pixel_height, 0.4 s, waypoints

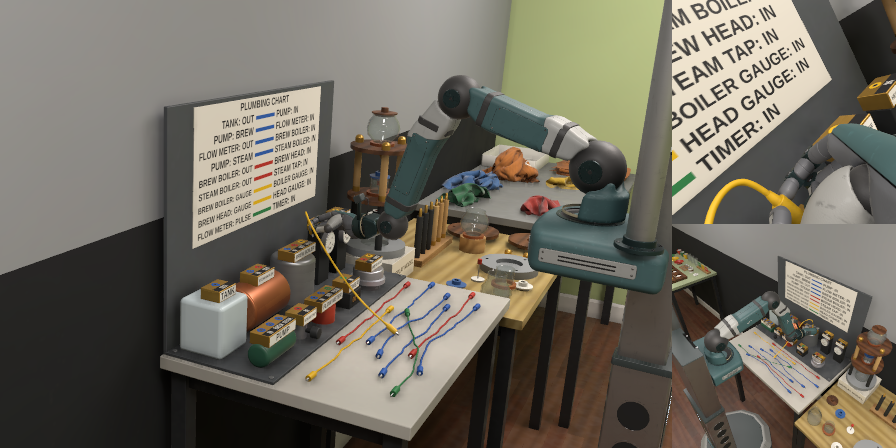R -40 583 1991, -95 30 -9, -9 2 100, 1, tips 17 36 106, 19 58 108, 6 45 63. Base. Camera 777, 2 27 96, 100 -6 0

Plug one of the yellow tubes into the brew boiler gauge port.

R296228185500500499500t504516492i504482486m500501500 B500500500
